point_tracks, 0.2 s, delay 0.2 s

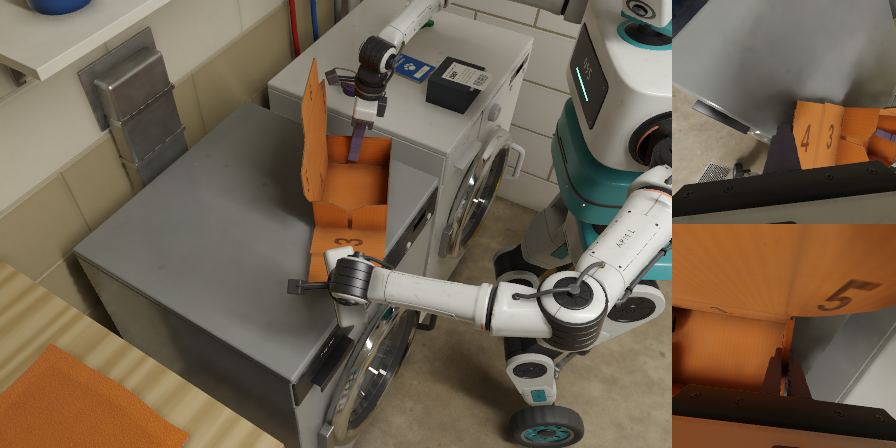R 41 -166 1374, -16 69 70, 11 -70 71, 9. L 3 133 1125, -9 19 98, -21 -96 17, 0. Base. Camera 962, -1 -66 -75
0: (362.8, 109.9, 1.290)
1: (352.1, 156.0, 1.364)
2: (353.2, 148.5, 1.384)
10: (343.0, 286.9, 1.007)
11: (335.6, 287.0, 1.126)
12: (337.8, 297.3, 1.123)
base: (0.000, 0.000, 0.000)

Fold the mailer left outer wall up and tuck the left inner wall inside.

0: (362.8, 110.6, 1.290)
1: (352.3, 155.2, 1.368)
2: (353.0, 150.0, 1.382)
10: (345.1, 249.2, 1.025)
11: (338.7, 244.0, 1.148)
12: (338.3, 272.0, 1.137)
